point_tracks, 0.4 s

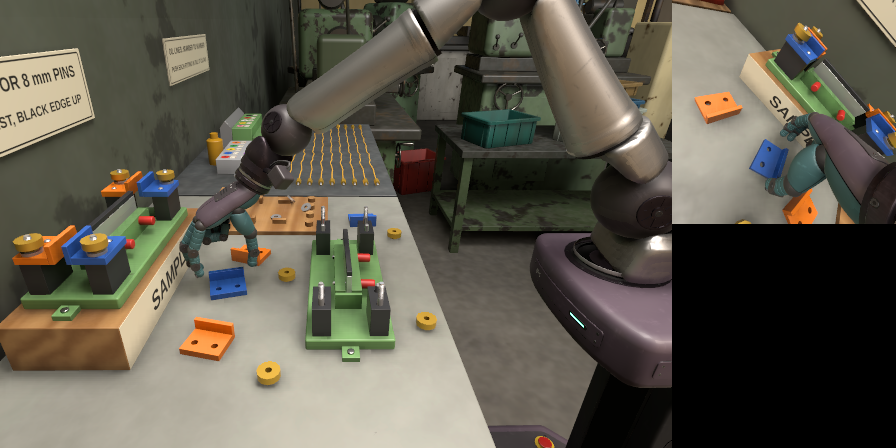R -180 64 678, -1 90 44, -96 12 -26, 69, tips 15 5 125, 24 89 126, 6 89 125, -10 40 66, -21 39 60. Base. Camera 408, 1 -90 -44
0: (215.6, 193.7, 0.625)
1: (252.0, 258.1, 0.690)
2: (196.1, 266.0, 0.667)
3: (0.015, 0.005, 0.125)
4: (0.024, 0.089, 0.126)
5: (0.006, 0.089, 0.125)
6: (-0.010, 0.040, 0.066)
7: (-0.021, 0.039, 0.060)
base: (0.000, 0.000, 0.000)

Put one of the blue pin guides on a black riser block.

0: (216.5, 201.1, 0.630)
1: (252.6, 264.3, 0.695)
2: (196.8, 272.2, 0.672)
